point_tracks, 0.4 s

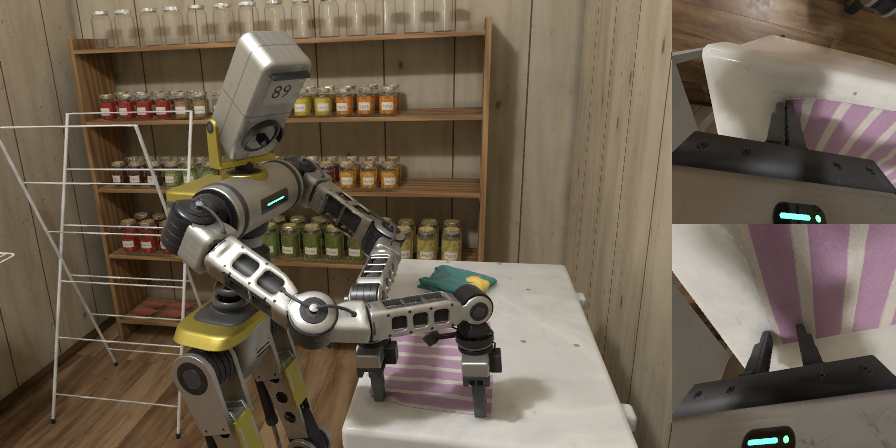R 275 344 1103, 14 95 27, 25 -30 92, 34. L 87 338 1153, 14 94 31, 25 -33 91, 2. Base. Camera 1535, -4 -95 -30
0: (474.4, 347.1, 1.070)
1: (478.8, 411.6, 1.079)
2: (479.4, 395.0, 1.128)
10: (371.5, 339.7, 1.116)
11: (379.5, 389.3, 1.163)
12: (377.5, 395.8, 1.144)
base: (0.000, 0.000, 0.000)

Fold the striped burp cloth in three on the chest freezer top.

0: (474.3, 349.7, 1.072)
1: (478.8, 413.2, 1.083)
2: (479.3, 398.1, 1.128)
10: (371.6, 340.6, 1.117)
11: (379.5, 390.3, 1.163)
12: (377.7, 396.4, 1.145)
